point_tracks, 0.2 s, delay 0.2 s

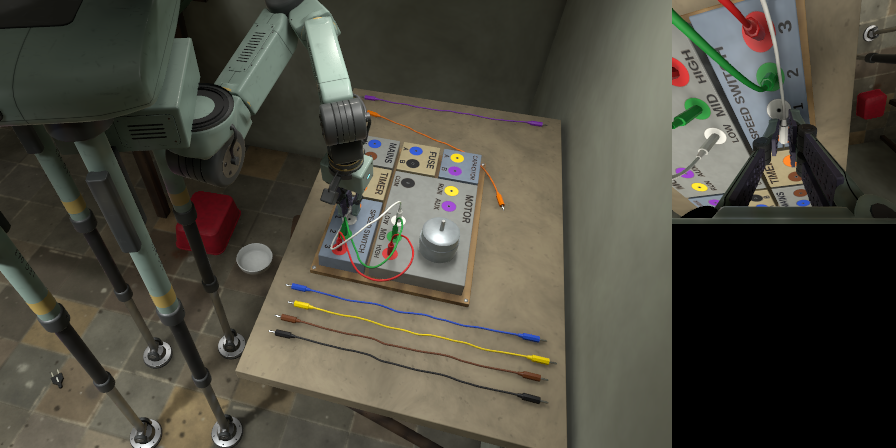R 30 -37 1061, 8 53 85, -89 -35 30, 11. Base. Camera 845, 0 -65 -76
0: (346.2, 168.4, 0.959)
1: (356.4, 207.5, 1.056)
2: (342.8, 202.4, 1.065)
base: (0.000, 0.000, 0.000)

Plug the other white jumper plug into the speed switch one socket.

0: (349.1, 157.1, 0.946)
1: (355.0, 199.3, 1.042)
2: (346.1, 195.8, 1.048)
